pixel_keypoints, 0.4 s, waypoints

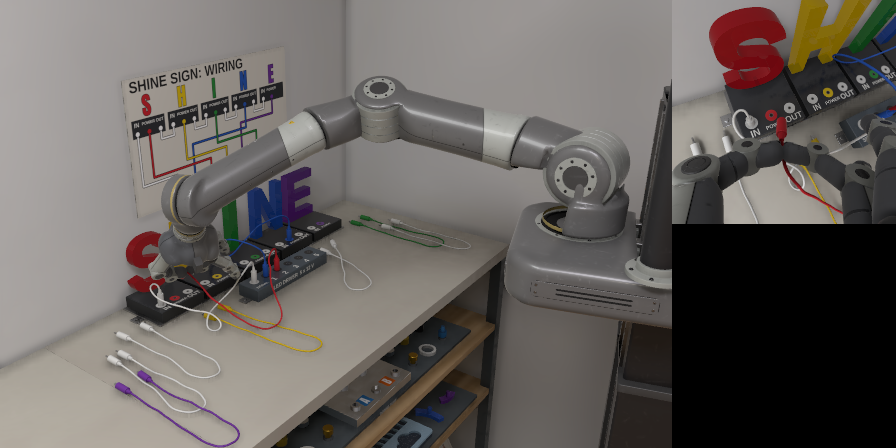R -308 101 1509, -20 51 84, 90 -25 37, 0, tips 0 -12 158, 30 94 177, 0 7 161, -30 97 176. Base. Camera 804, -1 -92 -40

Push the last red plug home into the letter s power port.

R373546467365587471376582471t500508495i500500500m500487492r500497500 B500500500
